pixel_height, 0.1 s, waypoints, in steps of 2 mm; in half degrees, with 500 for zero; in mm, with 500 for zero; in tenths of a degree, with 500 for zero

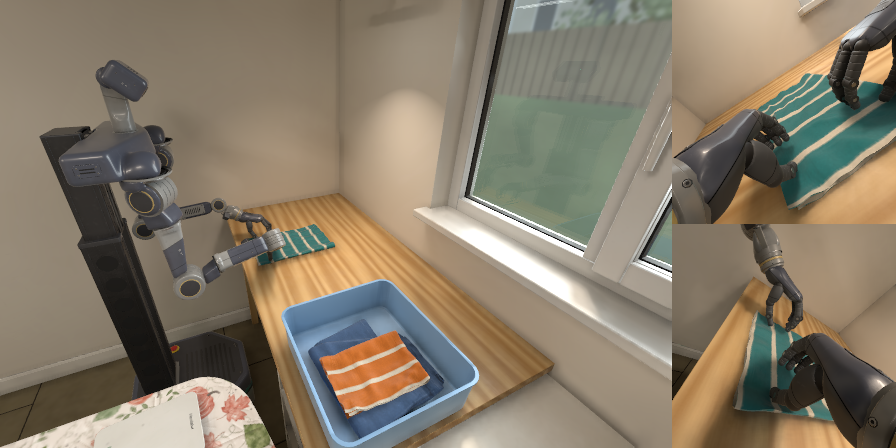R -279 717 1109, -12 95 29, -17 -31 94, 36, tips 15 21 125, 21 72 126, 4 72 125, -13 73 121, -28 75 109. L -342 718 1257, 35 93 -10, -91 32 -26, 35, tips 15 -23 124, 21 -72 125, 4 -73 125, -13 -72 122, -28 -75 109. Base. Camera 1542, 0 46 89, 100 0 0

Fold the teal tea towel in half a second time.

R264253412500496500503t501498500i499500500m500501500r500500501l500500500 L258237409499500500506t500507501i499499500m500500500r500500500l500500500 B500500500
